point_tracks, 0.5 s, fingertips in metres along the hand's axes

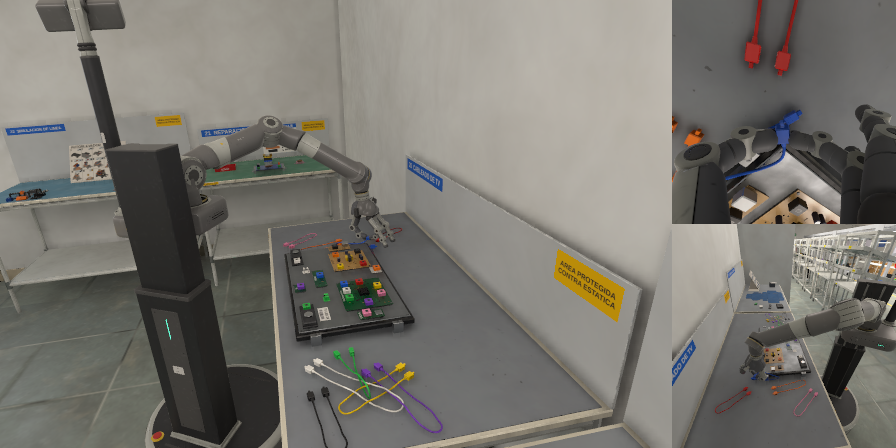R 137 62 1739, 16 94 29, 80 4 -60, 11, tips 0 -19 157, 30 95 176, 0 15 160, -30 95 176. Base. Camera 739, -6 -93 -36
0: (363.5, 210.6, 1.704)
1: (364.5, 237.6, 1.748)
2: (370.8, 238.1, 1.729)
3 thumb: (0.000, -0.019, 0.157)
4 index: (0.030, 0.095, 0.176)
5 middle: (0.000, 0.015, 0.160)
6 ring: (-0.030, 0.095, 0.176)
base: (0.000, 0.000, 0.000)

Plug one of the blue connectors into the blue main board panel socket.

0: (363.4, 211.5, 1.705)
1: (365.7, 238.5, 1.745)
2: (369.7, 238.8, 1.733)
3 thumb: (0.000, -0.014, 0.155)
5 middle: (0.000, 0.007, 0.156)
